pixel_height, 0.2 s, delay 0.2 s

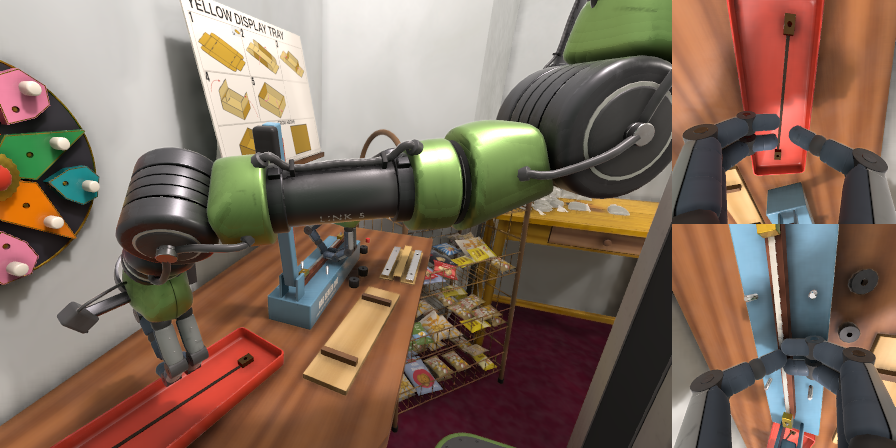R -17 319 655, -29 95 8, 90 30 -32, 0, tips 0 -6 128, 12 6 130, -12 6 130. L -196 304 317, -5 100 4, -75 -7 65, 9, tips 0 14 129, 12 -13 131, -12 -13 131. Base. Camera 382, 1 35 94, 100 -2 0

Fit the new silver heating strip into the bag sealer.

R324254063500500500512t500491502i500508501m500508501 L168362078500500500501t500501500i500500499m500501499 B500500500
